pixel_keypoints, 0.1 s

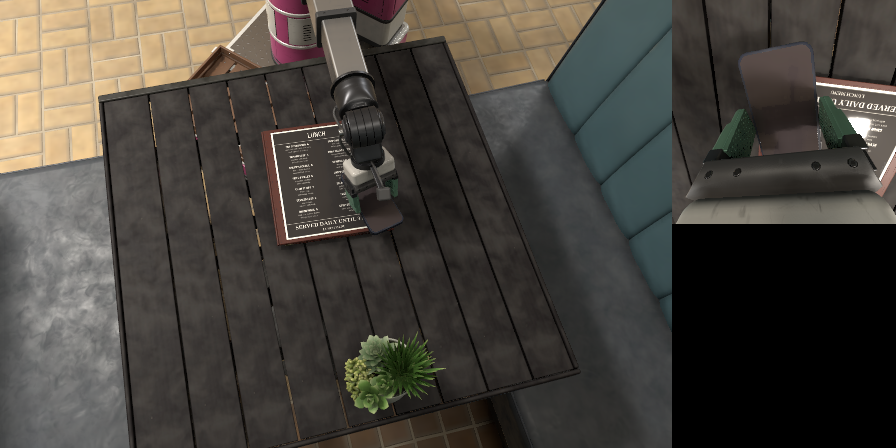R 80 -60 1186, 15 68 72, -89 40 -20, 79. Camera 1144, 3 -40 -92

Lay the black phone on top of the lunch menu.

R511370511532429506498443512
